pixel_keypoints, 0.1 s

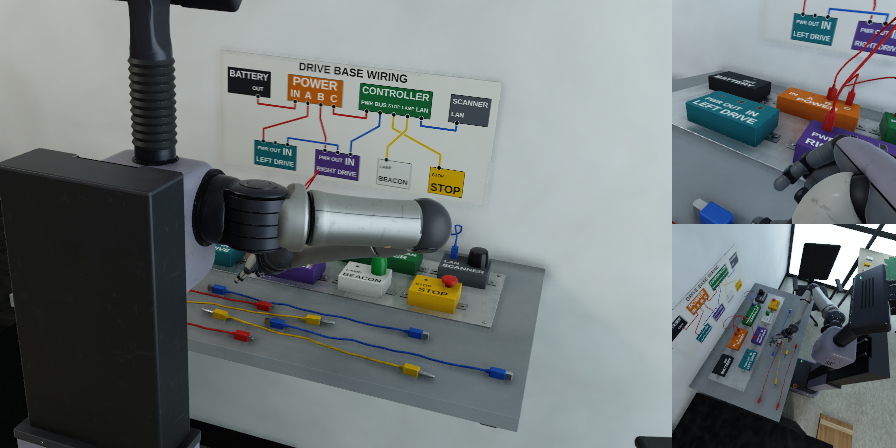R -195 105 1513, -66 58 48, 29 -40 87, 16, tips 12 19 104, 13 59 105, 5 37 62, -8 34 55. Base. Camera 735, 5 -92 -38

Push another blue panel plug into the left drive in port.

R446542495402588494409575494t500500500i499500500m500499499r500500500 B500500500
